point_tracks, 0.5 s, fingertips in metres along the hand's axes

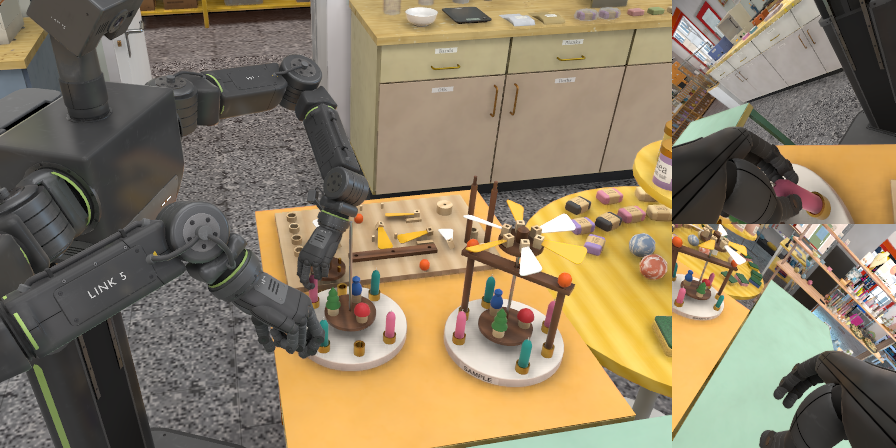R -61 152 808, 0 83 55, 100 5 -8, 30, tips 12 18 104, 20 61 105, 6 60 105, -8 34 55, -18 33 50. L -47 113 1307, -1 83 56, 57 -46 68, 9, tips 12 -29 104, 20 -49 105, 5 -52 104, -9 -36 47, -18 -35 43. Base. Camera 909, -1 -83 -56
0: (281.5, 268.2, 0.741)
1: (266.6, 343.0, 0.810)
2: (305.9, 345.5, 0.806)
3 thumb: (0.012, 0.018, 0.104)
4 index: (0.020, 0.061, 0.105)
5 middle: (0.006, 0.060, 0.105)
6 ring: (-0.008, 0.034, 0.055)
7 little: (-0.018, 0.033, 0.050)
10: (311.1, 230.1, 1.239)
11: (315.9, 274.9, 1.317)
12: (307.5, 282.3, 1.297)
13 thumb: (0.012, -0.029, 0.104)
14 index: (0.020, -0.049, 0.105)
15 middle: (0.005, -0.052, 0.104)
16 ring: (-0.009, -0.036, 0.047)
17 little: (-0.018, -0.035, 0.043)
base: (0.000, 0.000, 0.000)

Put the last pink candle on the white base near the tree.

0: (282.1, 268.1, 0.742)
1: (266.9, 342.8, 0.810)
2: (306.4, 345.3, 0.806)
4 index: (0.020, 0.060, 0.105)
6 ring: (-0.009, 0.034, 0.055)
7 little: (-0.017, 0.033, 0.050)
10: (311.4, 236.4, 1.248)
11: (314.8, 281.5, 1.323)
12: (309.0, 286.7, 1.309)
13 thumb: (0.015, -0.052, 0.094)
14 index: (0.018, -0.039, 0.101)
15 middle: (0.005, -0.040, 0.099)
16 ring: (-0.009, -0.035, 0.047)
